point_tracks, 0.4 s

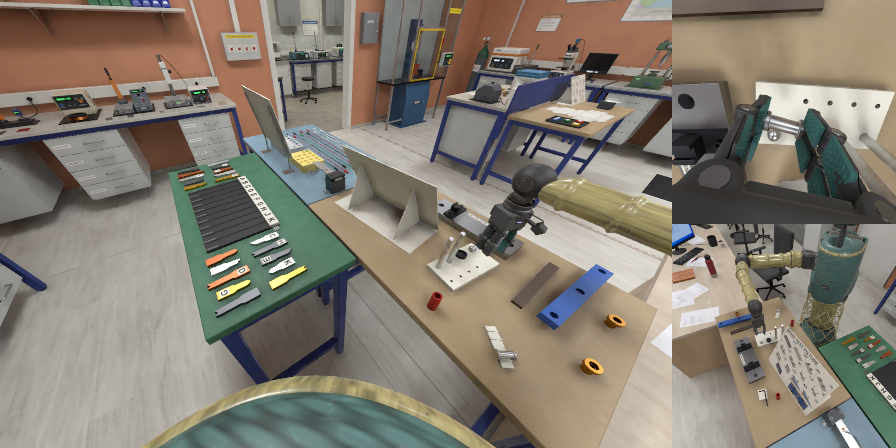R 496 68 714, -1 76 64, -97 16 -20, 42. Base. Camera 613, 0 -76 -65
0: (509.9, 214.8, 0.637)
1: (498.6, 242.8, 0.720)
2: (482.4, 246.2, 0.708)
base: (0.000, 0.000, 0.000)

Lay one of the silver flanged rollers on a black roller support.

0: (492.0, 190.2, 0.717)
1: (481.8, 217.1, 0.804)
2: (471.1, 220.9, 0.788)
